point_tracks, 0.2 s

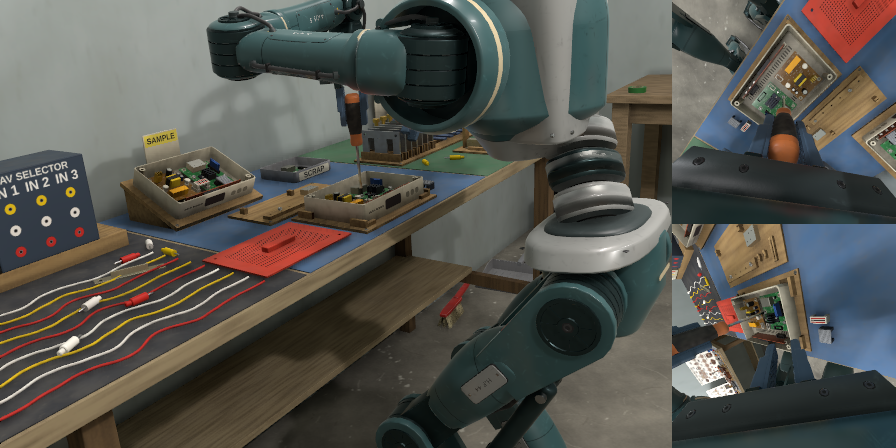R 157 -195 1371, -34 90 -26, 52 41 75, 20. L 35 -204 1257, 10 95 31, -98 4 19, 29. Base. Camera 376, -8 -95 -31
0: (426.6, 82.8, 1.402)
1: (405.1, 126.0, 1.356)
2: (413.2, 135.7, 1.386)
10: (347.1, 54.6, 1.220)
11: (340.8, 118.9, 1.262)
12: (365.6, 117.0, 1.252)
base: (0.000, 0.000, 0.000)

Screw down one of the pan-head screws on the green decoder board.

0: (426.5, 82.8, 1.402)
1: (405.0, 126.0, 1.356)
2: (413.1, 135.7, 1.387)
10: (346.6, 55.7, 1.221)
11: (348.0, 119.2, 1.262)
12: (357.6, 118.8, 1.254)
